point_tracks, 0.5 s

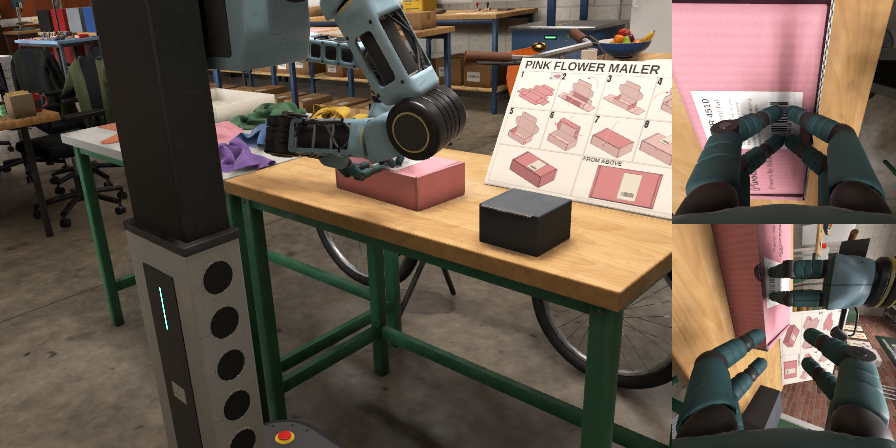R 73 -143 1311, 75 6 65, 19 -97 -13, 40, tips 18 -28 131, 19 28 131, -19 28 131, -19 -28 131. L 118 -140 1436, 10 93 36, -78 30 -56, 2, tips 18 10 129, 19 -9 128, -19 -7 128, -19 8 128. Base. Camera 1282, -7 -93 -35
0: (325.9, 143.4, 1.232)
1: (368.7, 166.3, 1.315)
2: (374.6, 137.0, 1.307)
3: (0.018, -0.028, 0.131)
4: (0.019, 0.028, 0.131)
5: (-0.019, 0.028, 0.131)
6: (-0.019, -0.028, 0.131)
10: (385.0, 104.8, 1.393)
11: (385.2, 160.4, 1.429)
12: (392.6, 157.9, 1.442)
13: (0.018, 0.010, 0.129)
14: (0.019, -0.009, 0.128)
15: (-0.019, -0.007, 0.128)
16: (-0.019, 0.008, 0.128)
base: (0.000, 0.000, 0.000)

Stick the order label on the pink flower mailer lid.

0: (327.0, 143.5, 1.233)
1: (369.7, 166.4, 1.316)
2: (375.6, 137.2, 1.308)
5: (-0.019, 0.029, 0.131)
10: (382.3, 88.2, 1.397)
11: (380.8, 145.0, 1.427)
12: (393.4, 141.1, 1.448)
13: (0.018, 0.018, 0.131)
14: (0.019, -0.020, 0.131)
15: (-0.019, -0.019, 0.131)
16: (-0.019, 0.019, 0.131)
